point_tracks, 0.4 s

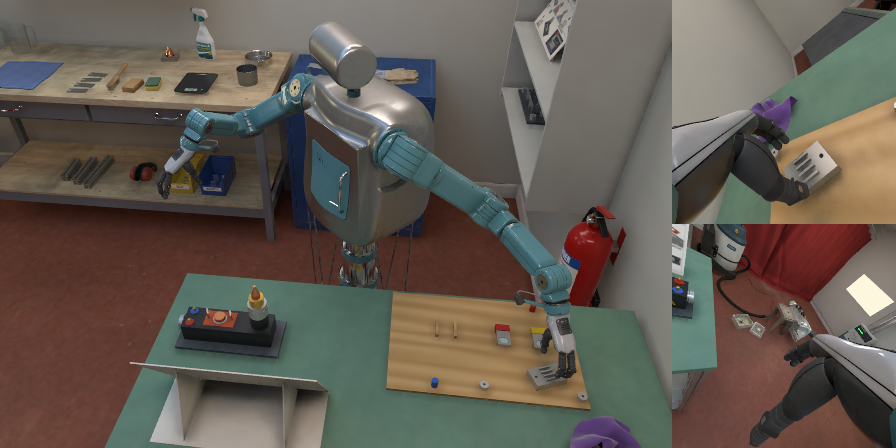R -489 -114 1772, 1 77 64, -83 37 -43, 96, tips 15 -12 123, 21 106 124, 4 106 125. L 561 356 1442, 2 77 63, -26 -61 75, 63, tips 15 -8 124, 24 -86 125, 7 -86 125. Base. Camera 1283, -1 -77 -64
0: (173.8, 155.3, 1.696)
1: (198.2, 181.2, 1.797)
2: (163.8, 193.6, 1.747)
3: (0.015, -0.012, 0.123)
4: (0.021, 0.106, 0.124)
5: (0.004, 0.106, 0.125)
10: (563.0, 330.1, 1.366)
11: (543.1, 347.9, 1.473)
12: (560.7, 373.4, 1.411)
13: (0.015, -0.008, 0.124)
14: (0.024, -0.086, 0.125)
15: (0.007, -0.086, 0.125)
base: (0.000, 0.000, 0.000)

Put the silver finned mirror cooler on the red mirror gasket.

0: (173.8, 155.4, 1.696)
1: (198.2, 181.2, 1.797)
2: (163.8, 193.7, 1.747)
10: (558.4, 342.2, 1.391)
11: (539.1, 358.8, 1.499)
12: (556.3, 384.5, 1.436)
13: (0.015, -0.007, 0.124)
15: (0.007, -0.085, 0.125)
